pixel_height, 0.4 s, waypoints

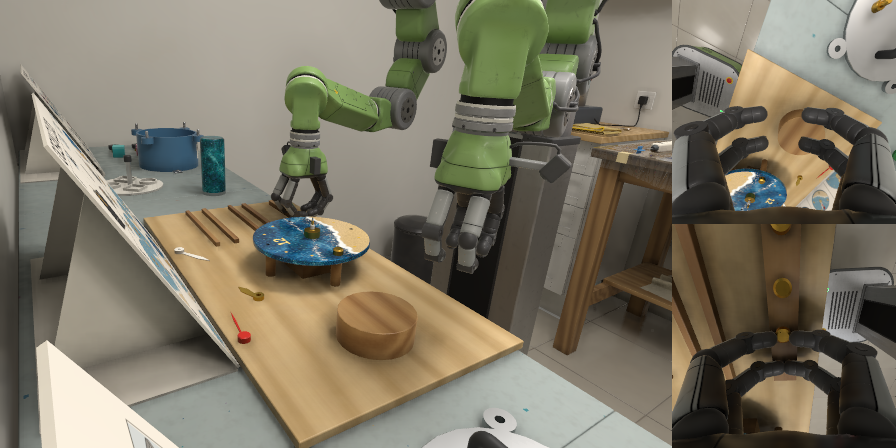R -52 317 893, 0 100 0, 84 0 55, 11, tips 18 -14 130, 18 13 130, -18 6 131, -18 -7 131. L 157 213 480, 0 100 0, -52 0 -85, 33, tips 18 25 131, 18 -25 131, -18 -25 130, -18 24 131. Base. Camera 340, 2 35 94, 100 -6 0

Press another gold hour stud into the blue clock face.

R302216023502500500489t500504498i500494497m500494496r500506497 L459259127500500500499t500499500i500500501m500500500r500500500 B499500500
